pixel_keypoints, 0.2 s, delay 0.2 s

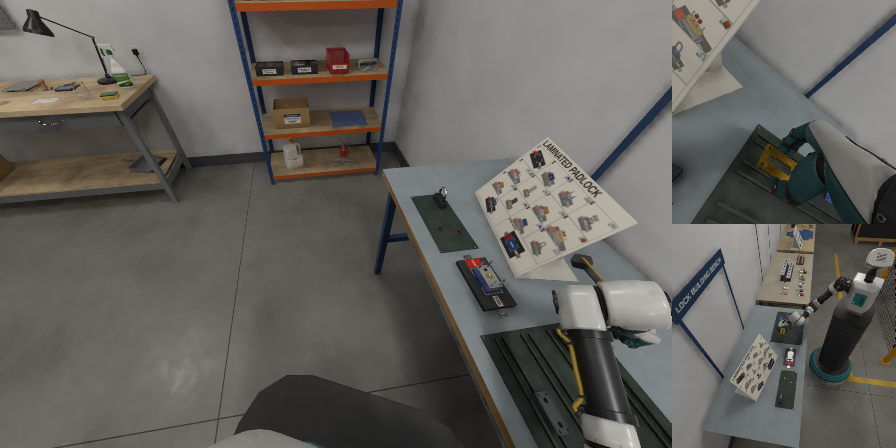R 585 243 568, 0 69 72, 99 -10 10, 35, tips 15 22 124, 23 72 125, 6 72 125, -10 42 56, -22 42 51. Base. Camera 691, 0 -69 -73

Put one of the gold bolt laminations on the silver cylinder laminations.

R801624495747661498762657495t501521494i499489498m499489497r500500500l501499501 B527530478
